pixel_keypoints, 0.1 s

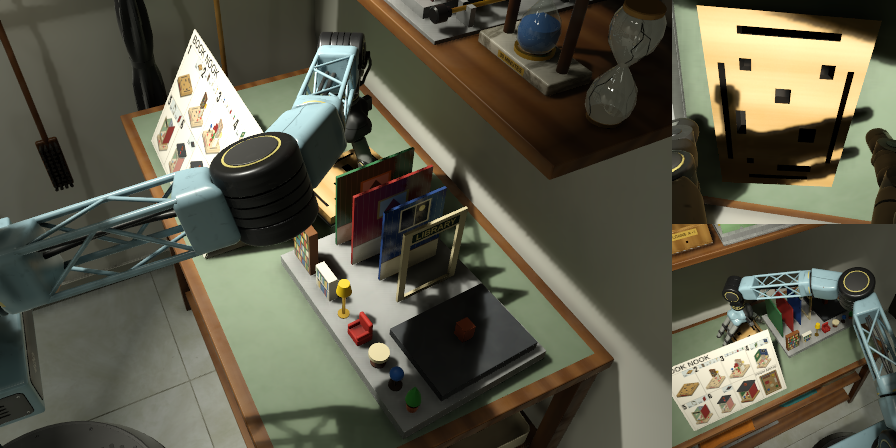R 25 -130 1387, 5 66 75, -60 -58 55, 152, tips 0 -94 176, 30 124 157, 0 91 178, -30 124 157. Base. Camera 973, 0 -70 -71

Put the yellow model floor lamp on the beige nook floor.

R507339491537434493488377491t500507500i500500500m500494500r500501500 B500500500
